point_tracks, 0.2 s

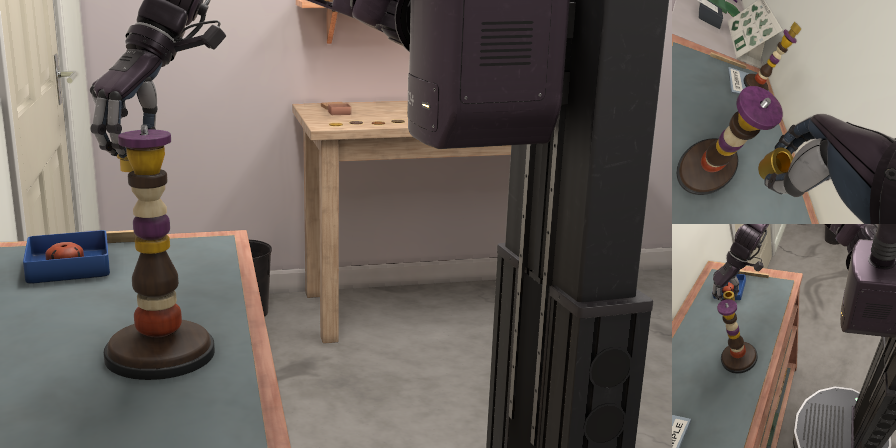R -257 -99 1059, 0 95 30, -61 24 -76, 29, tips 13 17 105, 21 57 106, 5 58 105, -8 35 47, -18 35 43. Base. Camera 1359, 0 -95 -30
0: (122.5, 46.3, 1.022)
1: (144.6, 140.6, 1.077)
2: (113.6, 147.1, 1.040)
3: (0.013, 0.017, 0.105)
4: (0.021, 0.057, 0.106)
5: (0.005, 0.058, 0.105)
6: (-0.008, 0.035, 0.047)
7: (-0.018, 0.035, 0.043)
base: (0.000, 0.000, 0.000)

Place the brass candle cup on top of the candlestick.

0: (121.4, 2.8, 0.994)
1: (139.3, 102.5, 1.044)
2: (119.3, 106.5, 1.017)
3: (0.015, 0.035, 0.101)
4: (0.019, 0.048, 0.103)
5: (0.005, 0.049, 0.102)
6: (-0.009, 0.036, 0.047)
